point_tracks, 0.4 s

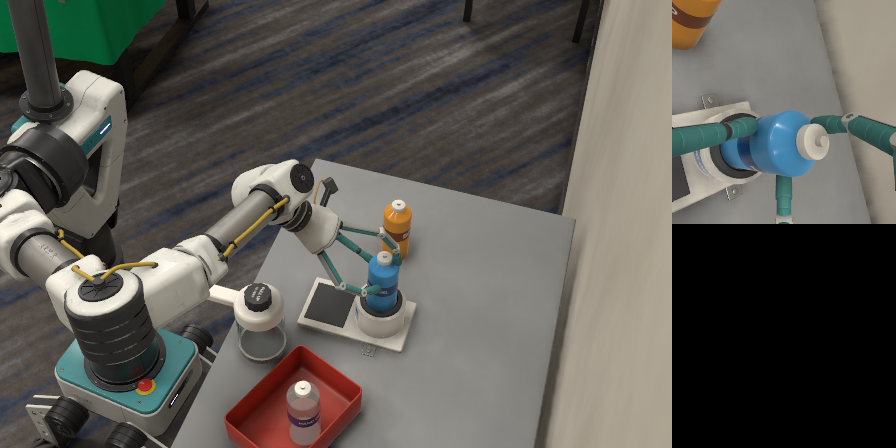R 83 83 1492, 70 46 55, 39 40 -83, 53, tips 0 -33 198, 29 16 199, -29 17 199. Camera 1324, 1 -67 -74
0: (334.3, 239.2, 1.427)
1: (372.1, 260.3, 1.523)
2: (389.9, 278.3, 1.462)
3: (0.000, -0.033, 0.198)
4: (0.029, 0.016, 0.199)
5: (-0.029, 0.017, 0.199)

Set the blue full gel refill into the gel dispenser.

0: (333.8, 251.3, 1.451)
1: (372.7, 273.0, 1.541)
2: (386.7, 287.6, 1.492)
3: (0.000, -0.013, 0.194)
4: (0.004, -0.001, 0.190)
5: (-0.003, 0.002, 0.191)
